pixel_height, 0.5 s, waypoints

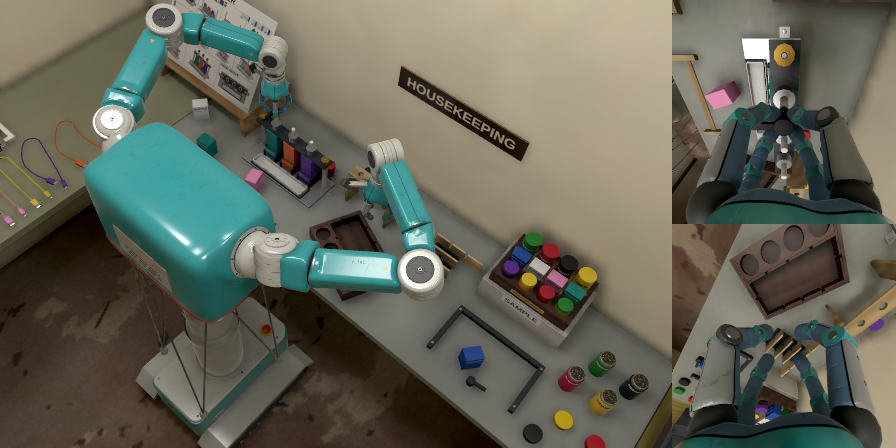R 157 1274 904, 1 100 0, 73 -1 68, 35, tips 0 -24 123, 24 0 123, 0 24 123, -24 0 123. L -126 1339 1309, -1 100 0, -6 0 100, 15, tips 0 14 123, 14 0 123, 0 -15 123, -14 0 122. Base. Camera 1545, 3 83 56, 100 -4 0

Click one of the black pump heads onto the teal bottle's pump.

R377210271500500500501t500499500i500500500m500500500r500500500 L275110201500500500485t500477485i468500476m502533476r529500478 B500500500
